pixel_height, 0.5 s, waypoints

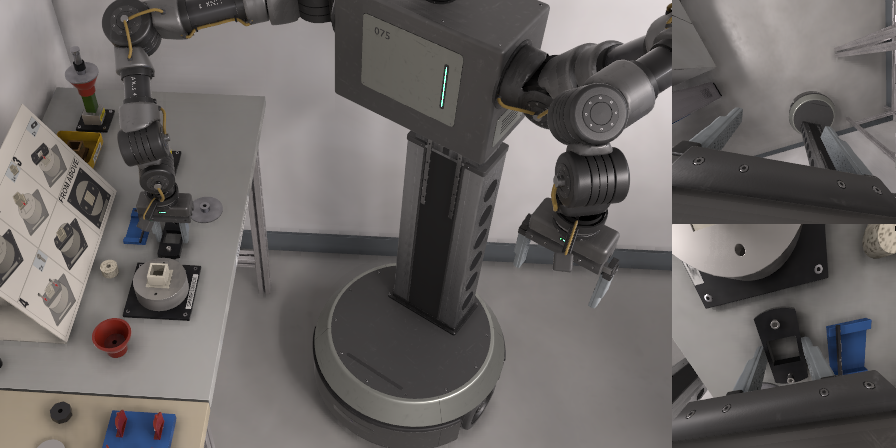R -362 1397 1174, 0 100 0, -100 0 7, 48. L 323 950 720, 0 100 0, -80 0 60, 110. Camera 1413, 0 76 65, 100 0 0

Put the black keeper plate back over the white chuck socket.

R164212111500500501490 L557277464500500500500
